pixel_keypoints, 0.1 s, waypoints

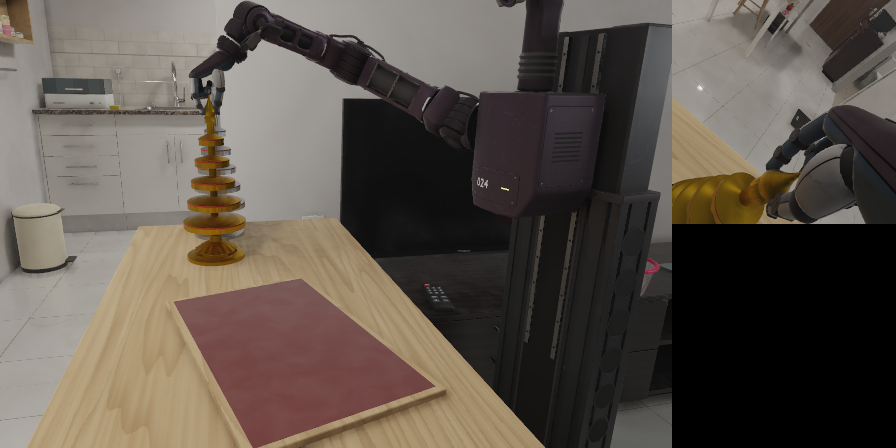R -261 -235 1011, -2 96 27, -96 6 -26, 8, tips 4 24 105, 20 50 106, 6 38 59, -8 35 53, -18 34 48. Base. Camera 372, 2 -96 -27

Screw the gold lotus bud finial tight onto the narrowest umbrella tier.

R369236501377328500367328502t514518493i496484492m500500499r500500499l500500500 B500500500
